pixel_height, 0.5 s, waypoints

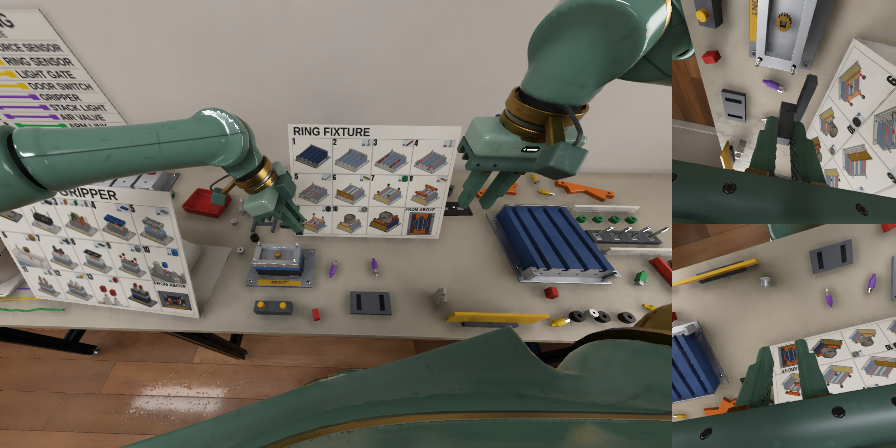R 220 256 244, 0 100 0, -100 0 5, 24. L -83 380 294, 41 91 -5, 7 3 100, 14. Base. Camera 551, 0 80 61, 100 0 0

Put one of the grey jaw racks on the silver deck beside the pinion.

R475199295500500500500 L296222171500500500486 B498474586
